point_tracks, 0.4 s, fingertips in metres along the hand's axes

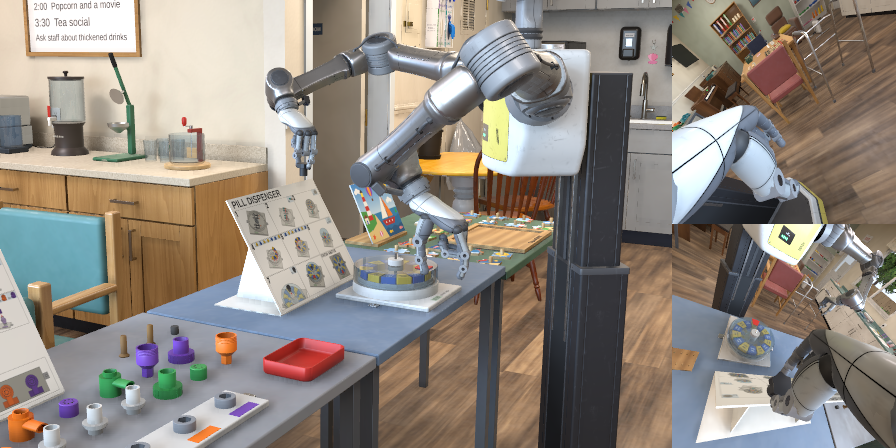R -86 -165 2264, -2 98 20, 57 18 -81, 19, tips 15 26 134, 17 73 135, 7 48 68, -11 47 60. L 202 88 1591, 0 98 19, -91 -8 42, 35, tips 13 -15 134, 16 -86 135, 7 -47 80, -11 -43 71. Base. Camera 600, 0 -98 -20
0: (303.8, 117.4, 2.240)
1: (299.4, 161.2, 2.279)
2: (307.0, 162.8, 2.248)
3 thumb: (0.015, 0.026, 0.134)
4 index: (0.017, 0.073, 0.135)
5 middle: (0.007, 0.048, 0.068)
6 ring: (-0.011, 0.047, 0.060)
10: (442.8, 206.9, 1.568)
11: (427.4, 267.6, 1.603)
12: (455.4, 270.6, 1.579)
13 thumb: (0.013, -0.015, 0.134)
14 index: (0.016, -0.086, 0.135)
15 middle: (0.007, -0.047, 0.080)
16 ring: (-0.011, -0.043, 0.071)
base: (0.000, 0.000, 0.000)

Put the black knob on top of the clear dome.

0: (342.0, 129.3, 2.176)
1: (337.3, 175.0, 2.201)
2: (346.3, 175.2, 2.197)
3 thumb: (0.016, 0.047, 0.128)
4 index: (0.019, 0.052, 0.128)
10: (443.0, 207.1, 1.567)
11: (427.6, 267.7, 1.602)
12: (455.5, 270.8, 1.579)
15 middle: (0.007, -0.048, 0.079)
